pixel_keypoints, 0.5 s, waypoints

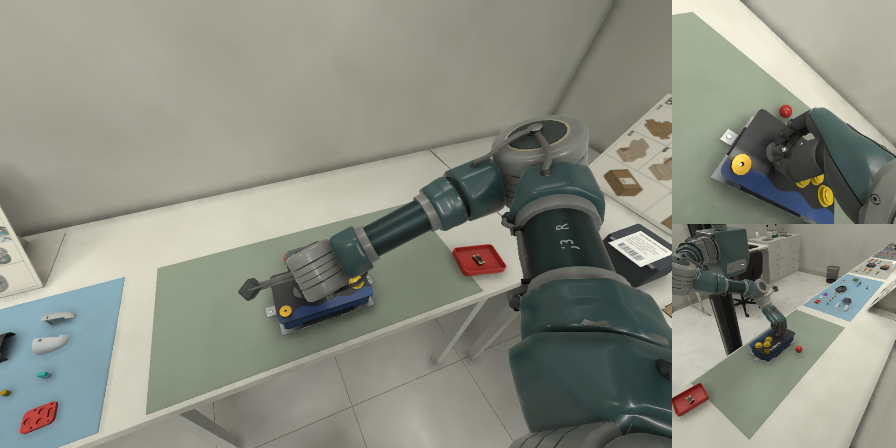R -74 135 625, 1 70 72, -34 -67 66, 11, tips 14 33 124, 24 62 125, 6 56 125, -10 43 56, -22 42 51. Base. Head -20 46. Camera 610, 0 -70 -72

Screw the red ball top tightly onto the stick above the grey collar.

R456517453466589446459559472t501488500i500511500m500517500r500496507l500498506 B500500500
